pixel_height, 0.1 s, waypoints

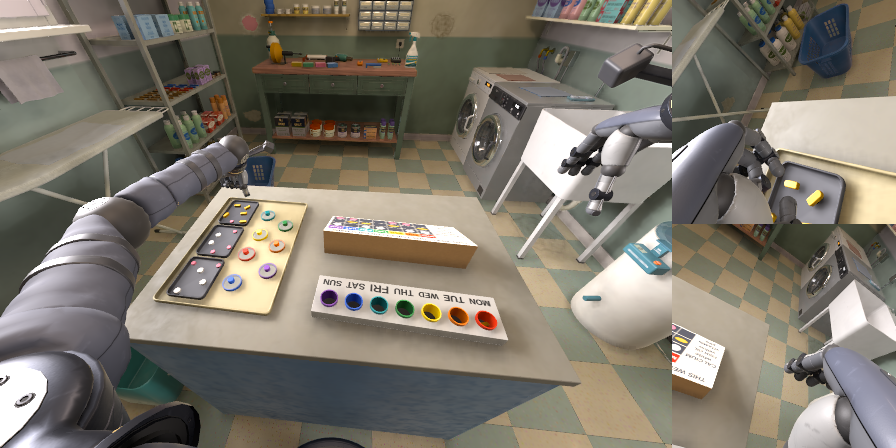R 385 214 327, 0 100 0, 34 0 94, 96, tips 15 -12 123, 21 106 124, 4 106 125, -13 107 122, -28 104 102. L -311 476 680, 0 100 0, 62 0 -79, 11, tips 18 -28 106, 18 -65 108, 6 -44 74, -10 -40 66, -22 -39 60. Base. Head 20 42. Camera 554, 0 67 74, 100 0 0

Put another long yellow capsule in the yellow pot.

R580184339 L245203032500496500501t500500500i500500500m500500500r500500499l501500500 B499500499 E497500
